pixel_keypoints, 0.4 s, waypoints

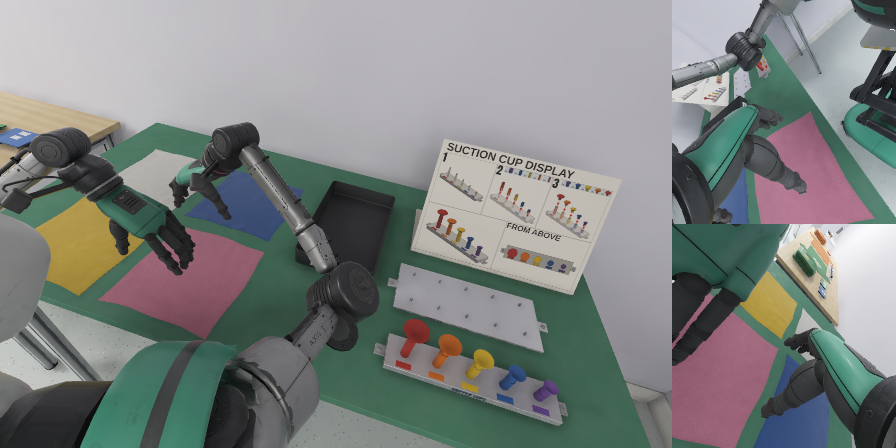R -296 -35 714, -9 67 74, -96 -27 13, 96, tips 15 -12 123, 21 104 125, 4 106 125, -12 107 121, -28 104 103. L -341 64 595, -12 74 66, -96 -27 13, 96, tips 15 12 123, 21 -106 124, 4 -106 125, -13 -107 122, -28 -104 102. Base. Camera 619, 11 -74 -67

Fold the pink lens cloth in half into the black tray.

R354417511390491510344471509t500499500i501501500m500500500r500500500l500501500 L298485515290545513344571513 B500500500
